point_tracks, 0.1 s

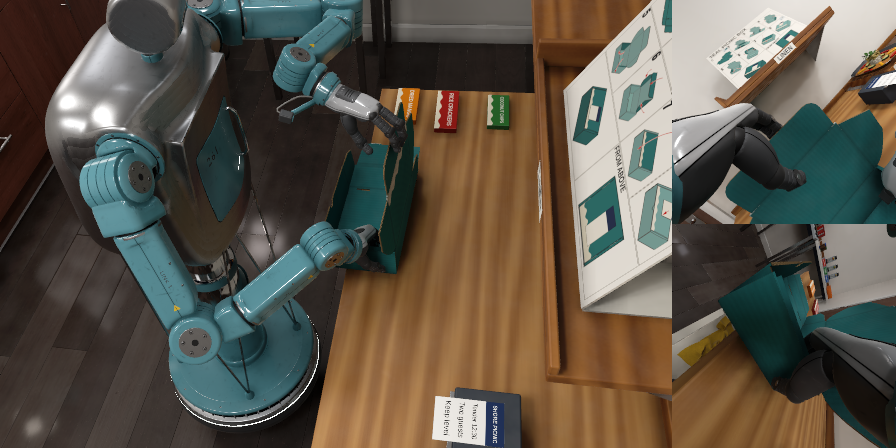R 95 84 1355, 55 62 57, 21 -76 62, 4, tips 15 38 122, 20 57 124, 4 57 124. L 88 -148 1240, 50 71 50, -74 4 68, 55, tips 15 -12 124, 21 -82 126, 4 -82 125. Base. Camera 1977, -10 -65 -76
0: (349.9, 228.1, 1.287)
1: (379.8, 267.9, 1.347)
2: (381.7, 258.7, 1.362)
3: (0.015, 0.038, 0.122)
4: (0.020, 0.057, 0.124)
5: (0.004, 0.057, 0.124)
10: (350.6, 94.5, 1.180)
11: (365.9, 147.8, 1.265)
12: (396.5, 143.1, 1.215)
13: (0.015, -0.012, 0.124)
14: (0.021, -0.082, 0.126)
15: (0.004, -0.082, 0.125)
base: (0.000, 0.000, 0.000)

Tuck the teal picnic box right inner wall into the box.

0: (346.2, 228.7, 1.297)
1: (380.1, 267.5, 1.350)
2: (381.7, 260.1, 1.363)
3: (0.016, 0.050, 0.118)
4: (0.020, 0.050, 0.121)
5: (0.004, 0.050, 0.121)
10: (350.6, 94.5, 1.180)
11: (366.1, 147.8, 1.265)
12: (396.5, 143.1, 1.215)
